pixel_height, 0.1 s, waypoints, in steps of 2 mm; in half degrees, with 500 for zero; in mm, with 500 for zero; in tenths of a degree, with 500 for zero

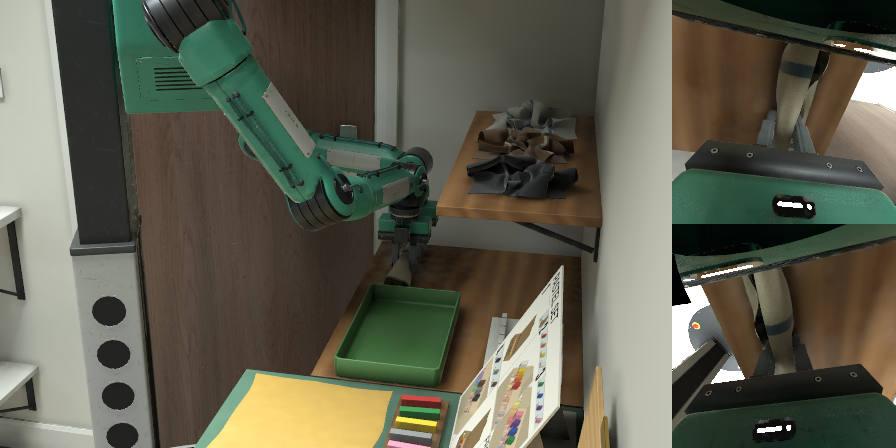R 143 801 1842, 0 100 0, 97 0 -24, 24. L 170 802 1947, 0 100 0, -97 0 24, 24. Base. Camera 1629, 0 35 94, 100 1 0

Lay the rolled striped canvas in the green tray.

R405268414500500499494 L414250414500499499494 B500500500
